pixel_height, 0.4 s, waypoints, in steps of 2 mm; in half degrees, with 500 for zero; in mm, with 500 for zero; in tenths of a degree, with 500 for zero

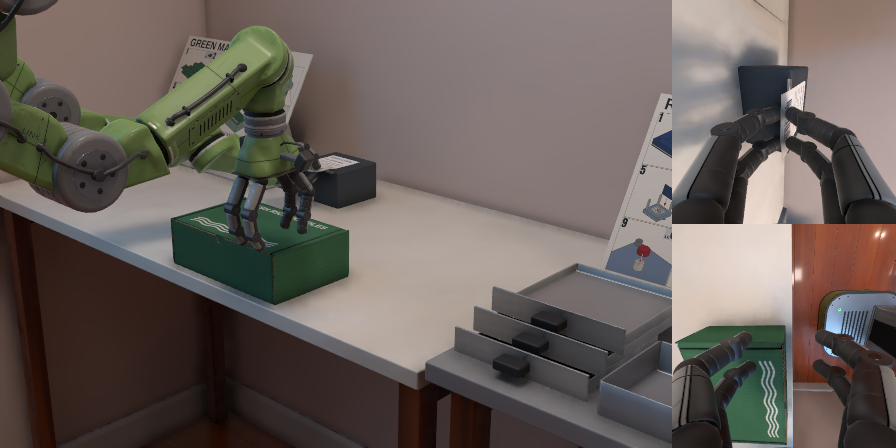R -96 471 1333, 3 100 4, -70 5 -71, 66, tips 18 -41 147, 18 41 147, -18 41 147, -18 -41 147. L -60 516 1822, 68 34 65, 25 -94 24, 2, tips 19 8 147, 18 -10 147, -18 -8 147, -18 10 147. Base. Camera 1373, 0 33 95, 100 1 0

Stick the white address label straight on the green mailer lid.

R272230451500500500501t500500500i500500500m500500500r500500500 L306167429500500500498t500480489i500528483m500529482r500472483 B500500500
